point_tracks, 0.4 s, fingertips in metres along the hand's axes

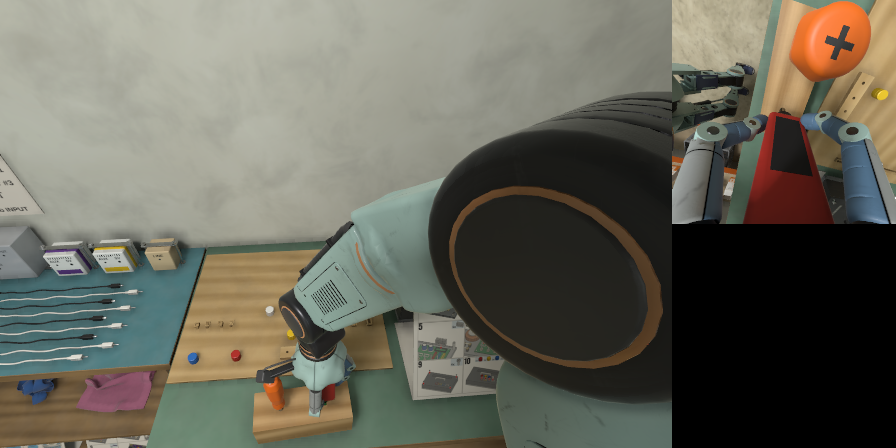R -26 301 605, 1 76 65, 13 -65 75, 41, tips 0 -27 145, 26 15 146, -25 14 145. Base. Camera 762, 0 -75 -66
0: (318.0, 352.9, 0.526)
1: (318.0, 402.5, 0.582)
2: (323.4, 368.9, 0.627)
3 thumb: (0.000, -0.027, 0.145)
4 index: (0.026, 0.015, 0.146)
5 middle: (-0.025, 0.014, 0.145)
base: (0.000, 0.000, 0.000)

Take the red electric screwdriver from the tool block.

0: (317.4, 337.3, 0.495)
1: (318.2, 386.7, 0.557)
2: (322.6, 360.6, 0.591)
3 thumb: (0.000, 0.007, 0.125)
4 index: (-0.018, -0.010, 0.111)
5 middle: (0.018, -0.009, 0.112)
